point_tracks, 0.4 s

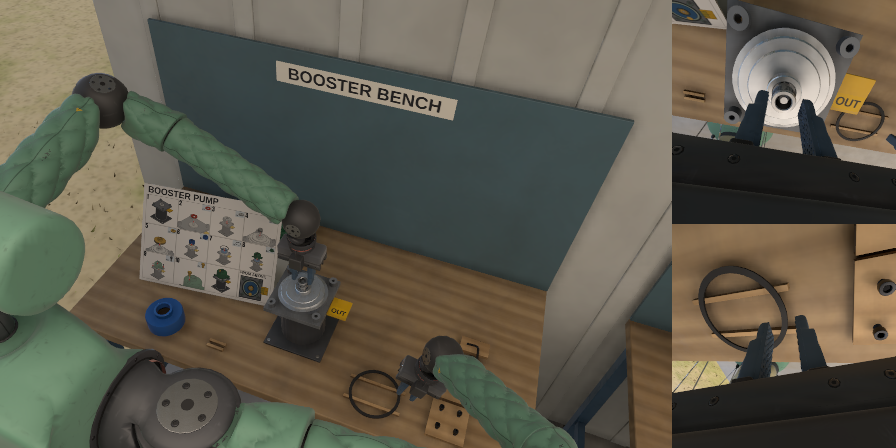R 176 418 1288, -28 62 73, 90 44 -4, 24. L -85 134 1324, -3 70 72, 94 27 -23, 33. Base. Camera 1997, 4 -71 -70
0: (425.8, 371.7, 1.200)
1: (398.1, 387.6, 1.289)
2: (414.2, 395.7, 1.287)
10: (300.8, 244.2, 1.238)
11: (311.4, 278.8, 1.318)
12: (292.3, 272.8, 1.330)
base: (0.000, 0.000, 0.000)

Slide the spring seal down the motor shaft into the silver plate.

0: (425.8, 371.7, 1.200)
1: (398.1, 387.5, 1.289)
2: (414.3, 395.7, 1.287)
10: (301.6, 241.3, 1.236)
11: (308.7, 276.3, 1.315)
12: (295.0, 272.0, 1.324)
